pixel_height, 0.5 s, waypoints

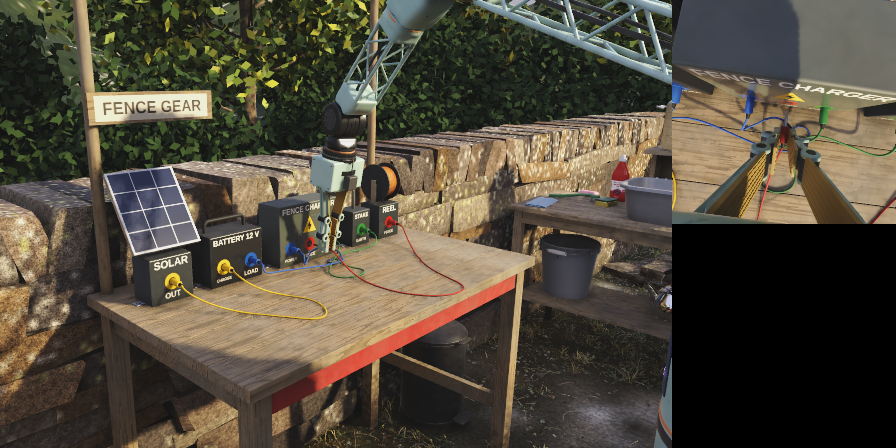R -21 446 1545, -13 98 12, 69 0 72, 13. Base. Camera 514, 0 25 97, 100 -1 0

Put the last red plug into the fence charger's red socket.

R321240069500500500487 B500500500
